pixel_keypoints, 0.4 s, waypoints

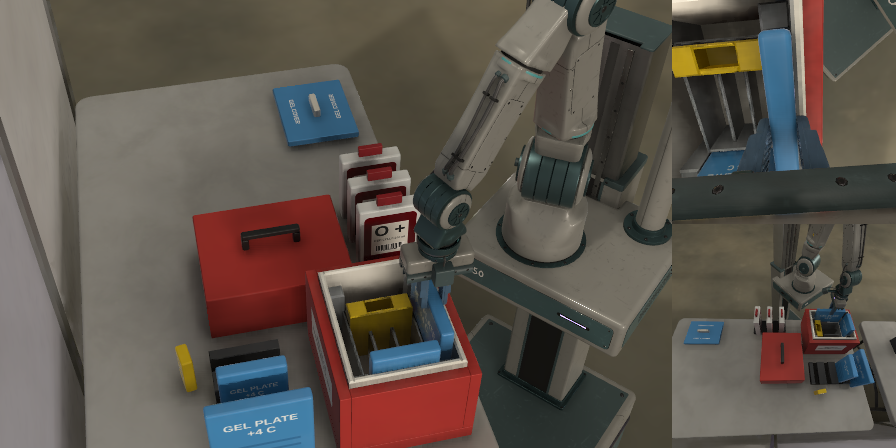R 163 124 1544, 1 71 70, 98 -16 15, 24. Base. Camera 1391, -1 -71 -70

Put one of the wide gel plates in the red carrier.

R601536502590612503601609501 B500500500
